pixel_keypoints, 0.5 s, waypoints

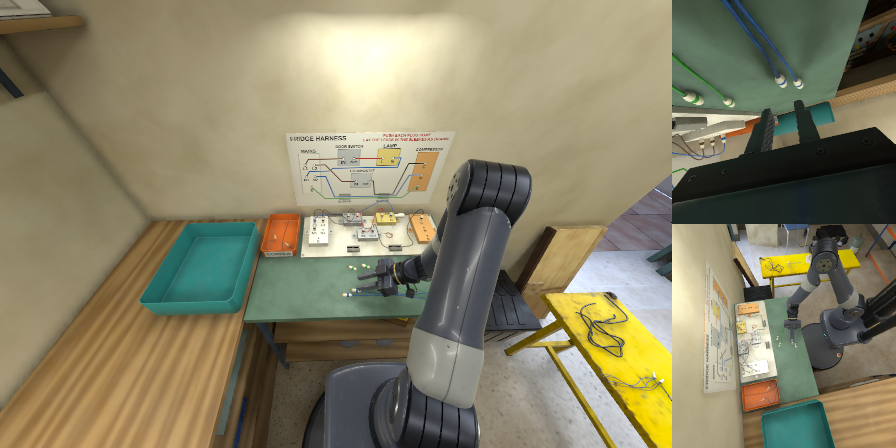R 85 197 755, -81 33 49, -14 70 -70, 28. Base. Head 0 45. Camera 728, 0 -71 -71

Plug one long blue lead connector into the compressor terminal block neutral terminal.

R554580523521585513521600523 B500500500 E499500
